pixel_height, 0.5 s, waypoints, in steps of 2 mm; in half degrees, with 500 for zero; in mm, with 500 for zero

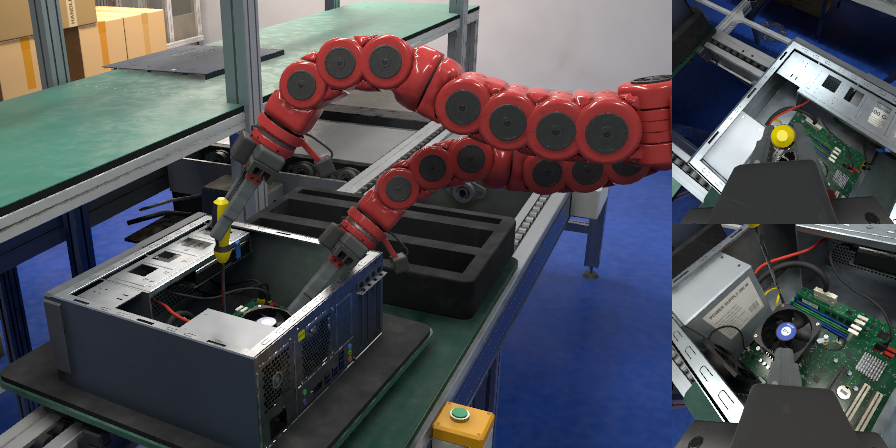R -67 566 1044, -66 70 -28, -12 26 96, 0. L -170 419 1012, -56 82 -9, -19 -2 98, 23. Camera 1518, -1 38 92, 100 1 0

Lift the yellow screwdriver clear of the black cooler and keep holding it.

R296308475500500500501 L216173590497565498477
